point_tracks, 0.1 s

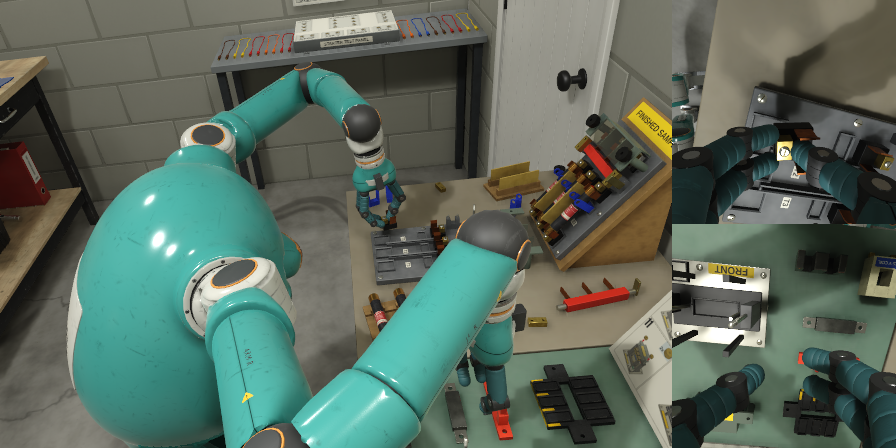R 183 210 700, 10 80 59, -17 -57 81, 28, tips 0 -23 145, 12 22 147, -12 22 147. L 104 -15 1190, 23 76 61, 94 -34 6, 8, tips 0 13 145, 12 -12 146, -12 -11 146. Base. Camera 772, -11 -80 -59
0: (484.4, 321.6, 0.630)
1: (486.1, 403.1, 0.681)
2: (471.7, 372.7, 0.719)
3: (0.000, -0.023, 0.145)
4: (0.012, 0.022, 0.147)
5: (-0.012, 0.022, 0.147)
10: (372.3, 171.1, 1.117)
11: (388.9, 214.1, 1.191)
12: (376.9, 218.4, 1.189)
13: (0.000, 0.013, 0.145)
14: (0.012, -0.012, 0.146)
15: (-0.012, -0.011, 0.146)
base: (0.000, 0.000, 0.000)

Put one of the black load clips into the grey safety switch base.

0: (484.4, 321.5, 0.630)
1: (486.1, 403.0, 0.681)
2: (471.7, 372.6, 0.719)
10: (366.9, 175.6, 1.118)
11: (382.8, 220.2, 1.188)
12: (373.7, 222.3, 1.190)
13: (0.000, 0.008, 0.143)
14: (0.012, -0.007, 0.145)
15: (-0.012, -0.007, 0.144)
